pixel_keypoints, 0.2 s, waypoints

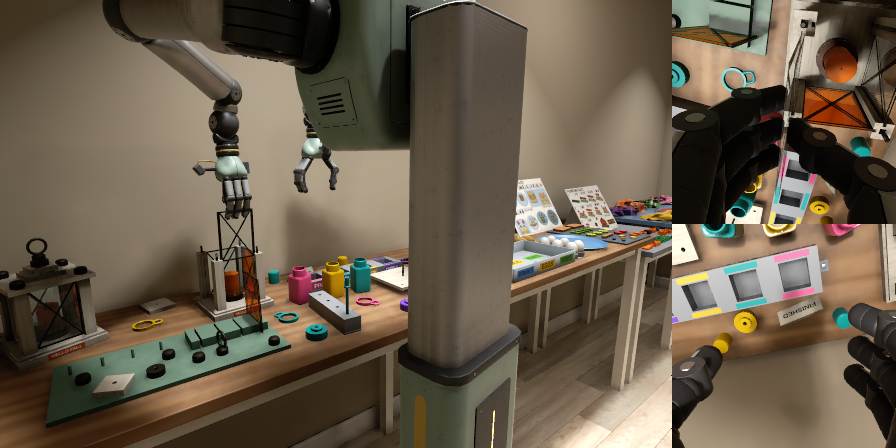R -58 -119 1178, 2 98 18, -90 10 -42, 84, tips 0 -51 145, 23 49 147, 0 51 147, -23 49 147. L -269 -31 1004, 10 99 8, -62 0 79, 0, tips 0 9 144, 23 -5 146, 0 -5 147, -23 -6 146. Base. Camera 426, -2 -98 -18

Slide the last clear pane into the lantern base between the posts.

R481384501497441502464443499t500500500i500500500r500500500 L393426503397492503400493503t500472482i500516492m500518491r500514493 B500500500
